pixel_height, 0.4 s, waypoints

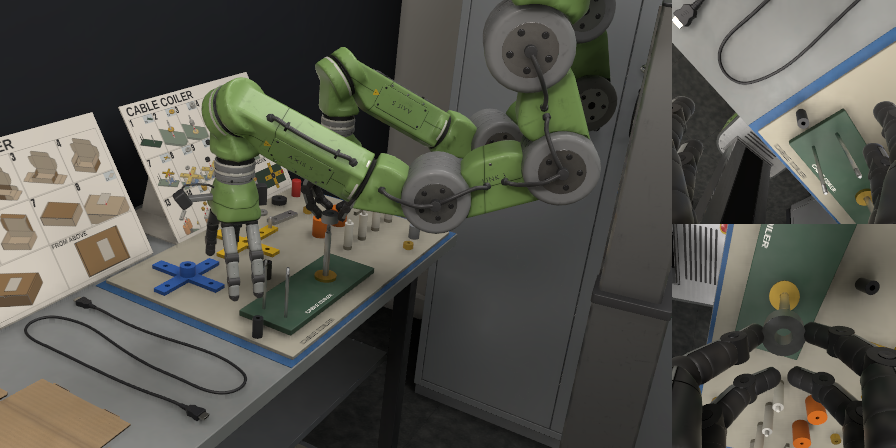R 31 581 1363, 0 100 0, -98 0 19, 26, tips 18 -21 147, 18 21 147, -18 10 143, -18 -11 143. L -121 577 1100, 0 100 0, -37 0 93, 126, tips 18 74 147, 18 -74 147, -18 -74 147, -18 74 147. Base. Camera 737, 3 41 91, 100 -7 0

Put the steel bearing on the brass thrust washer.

R331213146500500500485t500509497i500488496m500500500r500500500 L232267159 B500500500
